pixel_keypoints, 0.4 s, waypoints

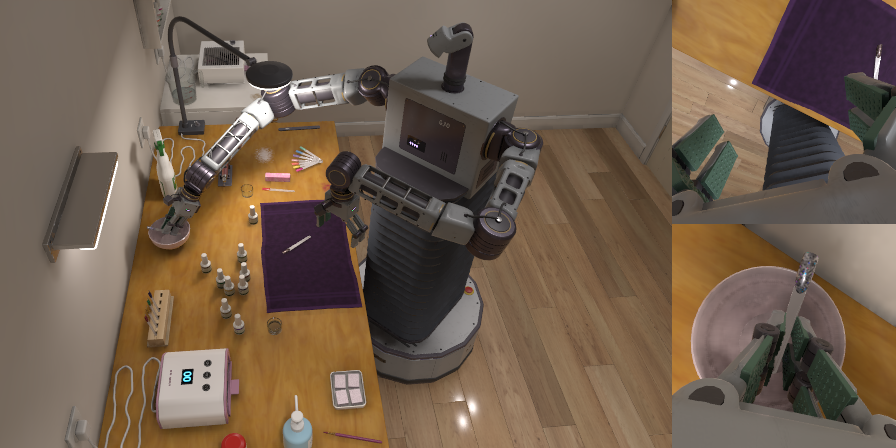R -558 14 1959, -54 72 42, -38 -66 64, 10. L 12 24 1656, -3 70 71, -77 -47 43, 112. Camera 2219, 3 -70 -71

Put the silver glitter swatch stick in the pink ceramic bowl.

R350465499335511497333498501 L505465500486495500522527500
